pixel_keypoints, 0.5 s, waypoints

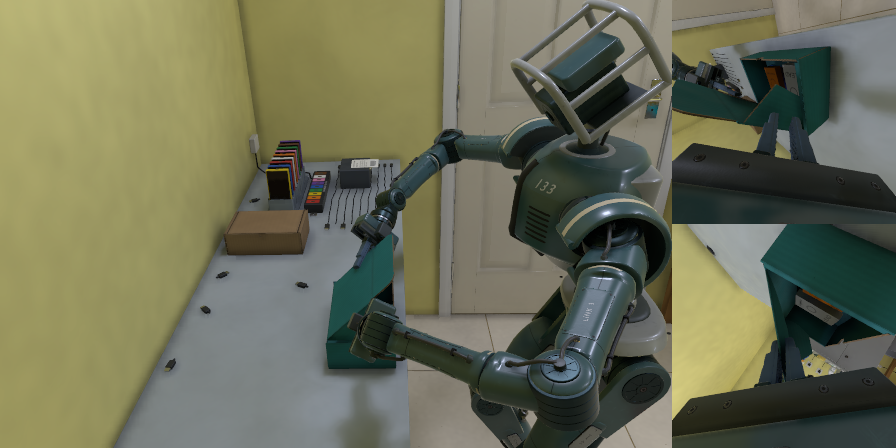R 59 101 1346, -40 76 -51, 75 59 29, 7. L 61 214 1153, -9 14 99, -41 90 -16, 17. Base. Camera 874, -7 -88 -48

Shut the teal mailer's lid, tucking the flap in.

R541505501520559502526565500 L530618483517651476533624483 B500500500
